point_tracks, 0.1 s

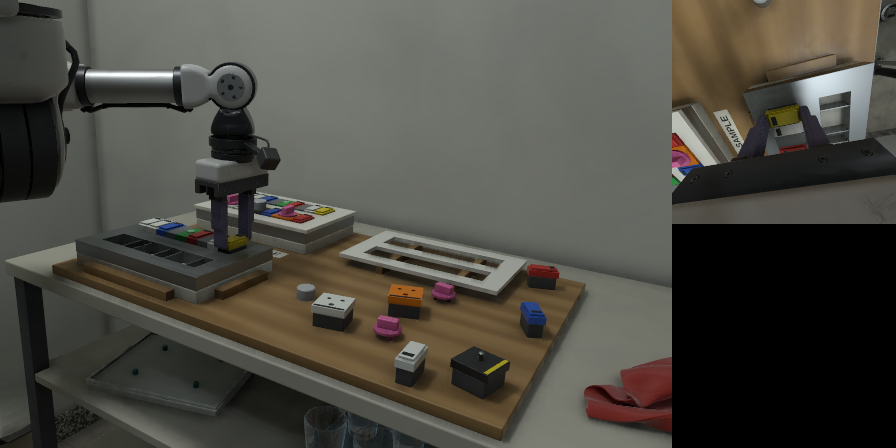R -157 18 872, -5 96 28, -53 21 -82, 44. Base. Camera 339, 5 -96 -27
0: (232.2, 157.0, 0.838)
1: (245.9, 230.2, 0.898)
2: (217.6, 239.7, 0.846)
base: (0.000, 0.000, 0.000)

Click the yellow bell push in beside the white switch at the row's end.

0: (232.5, 166.7, 0.842)
1: (244.1, 239.8, 0.897)
2: (220.4, 248.1, 0.853)
